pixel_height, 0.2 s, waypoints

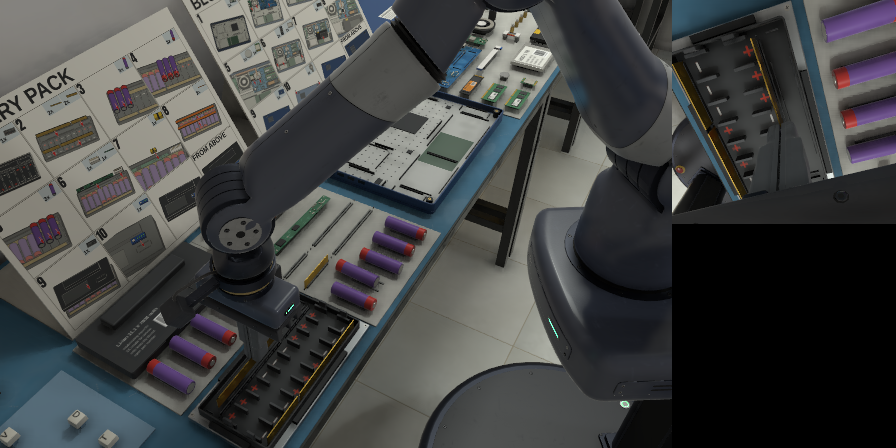R -103 636 474, 0 100 0, -86 0 51, 0. Camera 687, -1 68 74, 100 1 0

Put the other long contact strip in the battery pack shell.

R255351047500501500500
